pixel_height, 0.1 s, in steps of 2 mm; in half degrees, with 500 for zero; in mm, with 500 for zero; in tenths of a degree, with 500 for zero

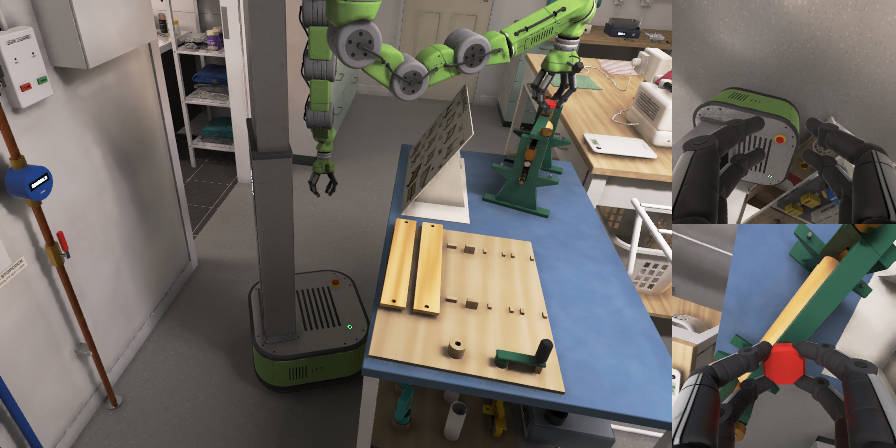R 629 441 1295, 2 100 1, -99 2 -17, 22, tips 19 -18 145, 18 19 145, -18 17 145, -18 -17 145. L -27 1021 1735, -1 98 -21, 91 10 40, 40, tips 18 28 147, 18 -27 147, -18 -27 147, -18 27 147. Base. Camera 1574, 2 56 83, 100 -3 0

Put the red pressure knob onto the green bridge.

R549102566500560500485t498524488i503464481m503468484r503533483 L322191276500500500501t500500500i500500500m500500500r500500500 B500500500
